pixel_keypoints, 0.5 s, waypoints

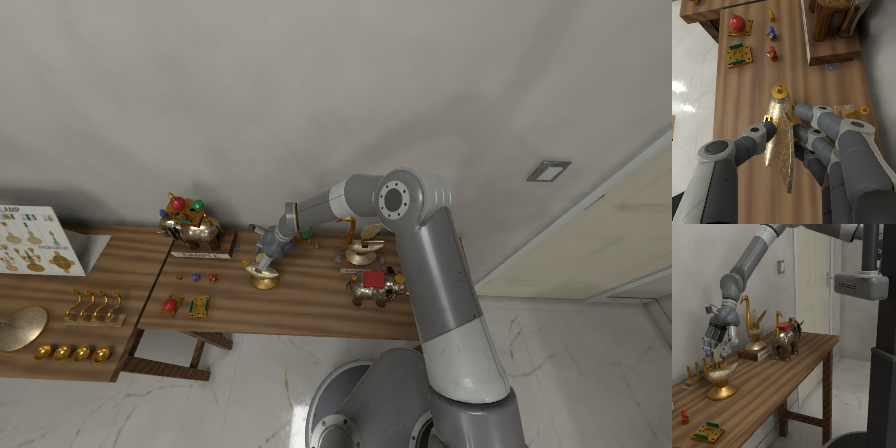R -260 121 918, -54 51 67, 14 -72 67, 20, tips 0 -23 176, 30 22 178, 0 20 178, -30 19 178. Base. Head 43 56. Camera 1777, 0 -56 -83

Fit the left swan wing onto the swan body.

R441523494427552498430541490t500501500i500498499m500500500r500501500 B500500500
